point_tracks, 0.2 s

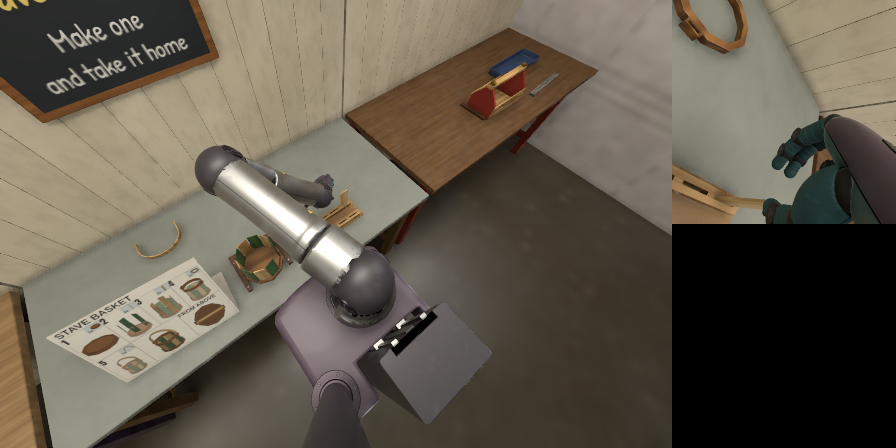R -28 -125 1041, 42 21 88, -47 -78 41, 28, tips 15 25 124, 23 68 126, 6 68 125, -10 40 66, -22 39 59. Base. Camera 1033, 0 -47 -88
0: (313.9, 182.3, 0.935)
1: (330.9, 196.9, 1.031)
2: (325.6, 188.4, 1.051)
3: (0.015, 0.025, 0.124)
4: (0.023, 0.068, 0.126)
5: (0.006, 0.068, 0.125)
6: (-0.010, 0.040, 0.066)
7: (-0.022, 0.039, 0.059)
base: (0.000, 0.000, 0.000)

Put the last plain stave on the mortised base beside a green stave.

0: (327.9, 178.0, 0.952)
1: (343.0, 191.3, 1.052)
2: (336.4, 183.6, 1.070)
7: (-0.021, 0.039, 0.060)
